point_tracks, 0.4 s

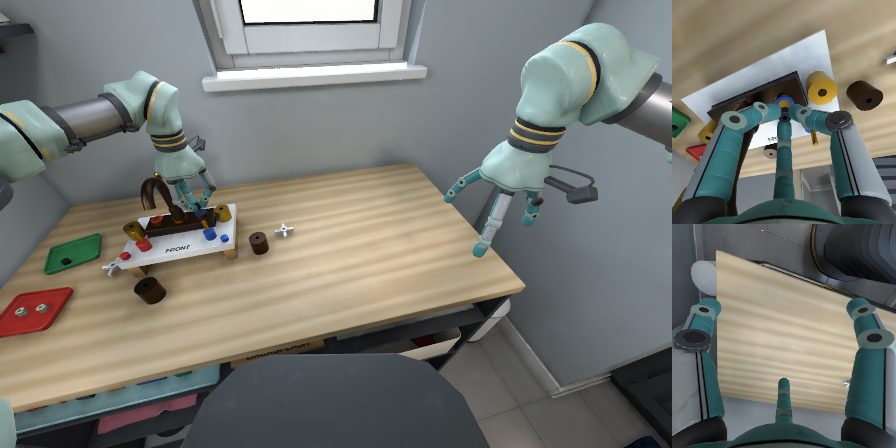R 277 -7 454, 0 73 69, -100 1 -1, 142, tips 0 -82 147, 71 41 147, -71 41 147. L -349 -52 607, -6 74 67, 93 -21 31, 11, tips 0 14 146, 12 -6 146, -11 -6 146. Base. Camera 510, 0 -72 -69
0: (517.4, 161.1, 0.371)
1: (527.4, 218.9, 0.454)
2: (440.7, 219.5, 0.453)
3: (0.000, -0.082, 0.147)
4: (0.071, 0.041, 0.147)
5: (-0.071, 0.041, 0.147)
10: (176.6, 158.2, 0.527)
11: (201.5, 201.2, 0.612)
12: (187.8, 203.4, 0.603)
13: (0.000, 0.014, 0.146)
14: (0.012, -0.006, 0.146)
15: (-0.011, -0.006, 0.146)
base: (0.000, 0.000, 0.000)

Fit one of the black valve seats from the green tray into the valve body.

0: (517.2, 161.1, 0.371)
1: (527.3, 218.9, 0.455)
2: (440.6, 219.5, 0.453)
10: (177.9, 162.5, 0.534)
11: (200.0, 204.8, 0.618)
12: (191.2, 206.3, 0.612)
13: (0.000, 0.004, 0.141)
14: (0.001, 0.002, 0.140)
15: (0.000, 0.001, 0.139)
